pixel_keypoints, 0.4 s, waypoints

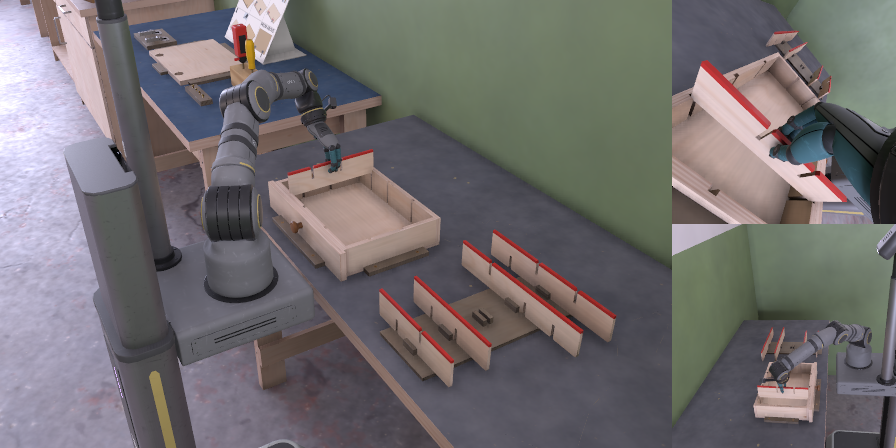R -12 -143 1778, 6 85 52, 47 44 -76, 2, tips 13 33 105, 20 47 105, 5 47 105. Base. Camera 1778, -4 -85 -53

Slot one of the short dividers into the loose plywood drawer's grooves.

R491361508493424506495427509t501512496i499495498m500494497 B500500500
